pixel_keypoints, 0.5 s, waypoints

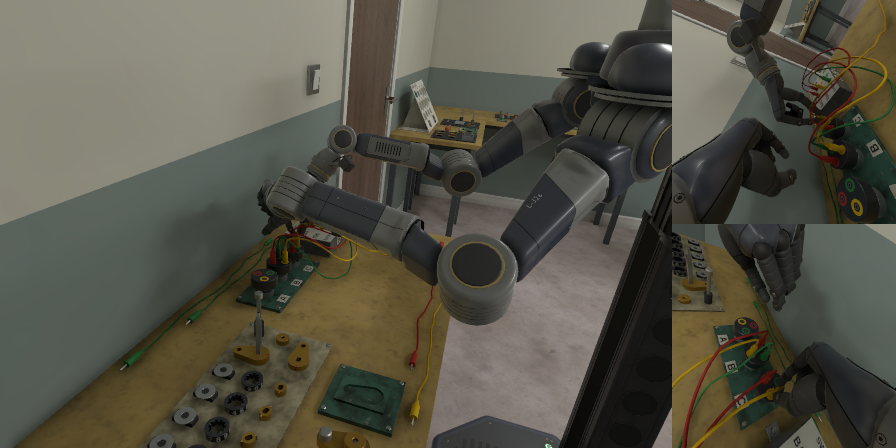R -93 15 1039, -3 95 30, -93 9 -36, 0, tips 15 36 124, 16 55 125, 6 43 68, -10 41 60, -21 40 54. L -137 1 908, -52 56 65, -19 66 -72, 7, tips 15 -31 124, 16 -63 125, 7 -43 74, -10 -40 66, -22 -39 60. Base. Camera 1333, 6 -91 -40

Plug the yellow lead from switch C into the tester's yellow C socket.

R460434500466507502454510499t500493500i499509500m500501505r499500505l500499506 L459446500430508498435492503t499500500i500501500m500500500r500500500l500500500 B500500500
